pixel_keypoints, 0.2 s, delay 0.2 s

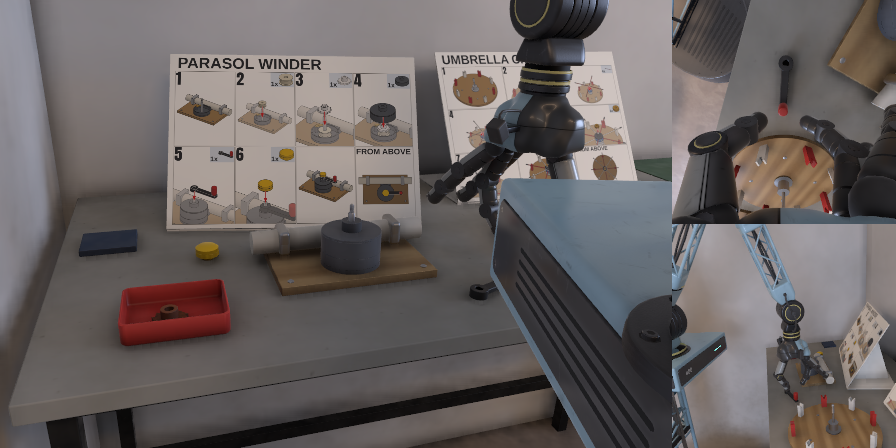R 245 3 773, -5 94 35, -63 -30 71, 44, tips 0 -35 176, 30 125 156, 0 32 178, -30 119 162. Camera 1139, 2 -93 -36

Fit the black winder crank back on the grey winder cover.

R696376504699518507663498501t500505500i500499500m500496500r500506494
